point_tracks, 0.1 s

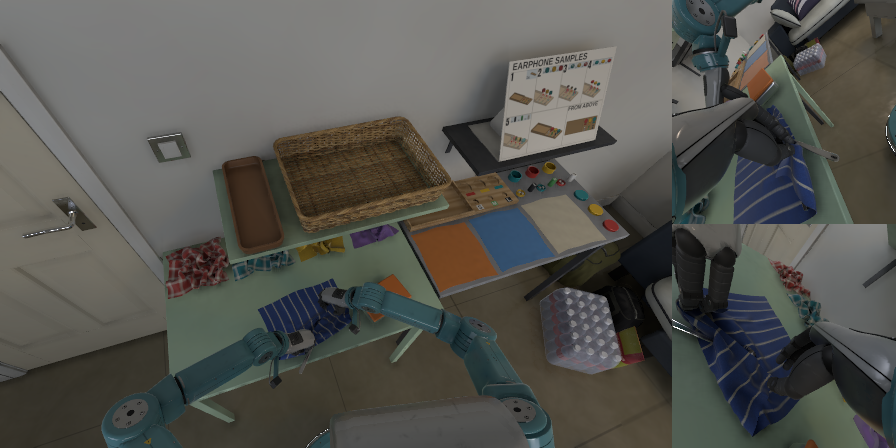R -17 276 1084, -10 59 80, -84 -48 25, 24, tips 16 27 124, 21 66 125, 4 66 125. L -98 378 1003, -3 56 83, -86 41 -31, 0, tips 14 -43 123, 20 -56 125, 3 -52 124. Base. Camera 1095, 6 -58 -81
0: (333.2, 292.3, 0.987)
1: (335.5, 311.4, 1.079)
2: (324.1, 304.1, 1.089)
3: (0.016, 0.027, 0.124)
4: (0.021, 0.066, 0.125)
5: (0.004, 0.066, 0.125)
10: (300.1, 337.5, 0.904)
11: (299.4, 350.4, 1.000)
12: (305.3, 346.9, 1.007)
13: (0.014, -0.043, 0.123)
14: (0.020, -0.056, 0.125)
15: (0.003, -0.052, 0.124)
base: (0.000, 0.000, 0.000)

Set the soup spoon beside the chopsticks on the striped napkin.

0: (330.1, 288.2, 0.992)
1: (332.1, 308.6, 1.080)
2: (321.2, 302.5, 1.090)
3: (0.015, 0.030, 0.124)
4: (0.021, 0.064, 0.125)
5: (0.004, 0.065, 0.125)
10: (300.0, 337.4, 0.904)
11: (299.3, 350.3, 1.000)
12: (305.2, 346.8, 1.007)
13: (0.018, -0.064, 0.114)
14: (0.020, -0.038, 0.117)
15: (0.004, -0.046, 0.121)
